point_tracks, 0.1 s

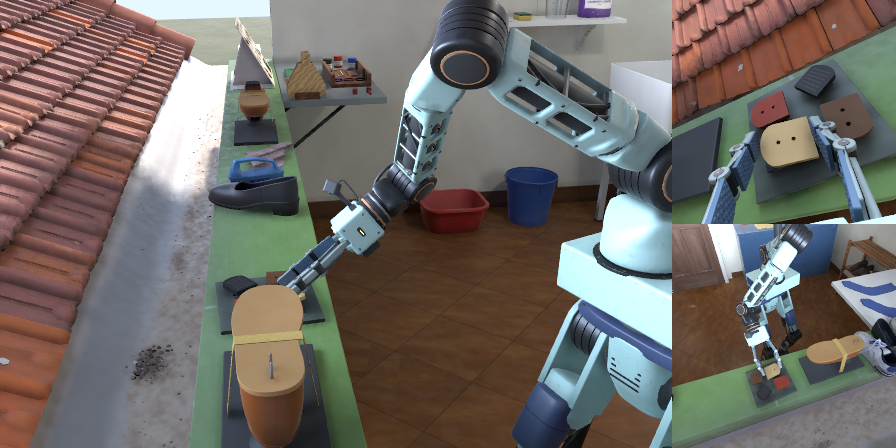R -78 105 1202, -75 66 1, -14 -17 97, 66. Base. Camera 609, -2 -92 -39
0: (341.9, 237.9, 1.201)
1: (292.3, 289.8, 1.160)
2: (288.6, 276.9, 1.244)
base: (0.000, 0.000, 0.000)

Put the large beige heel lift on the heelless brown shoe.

0: (340.5, 222.4, 1.177)
1: (289.6, 274.1, 1.142)
2: (286.4, 262.9, 1.217)
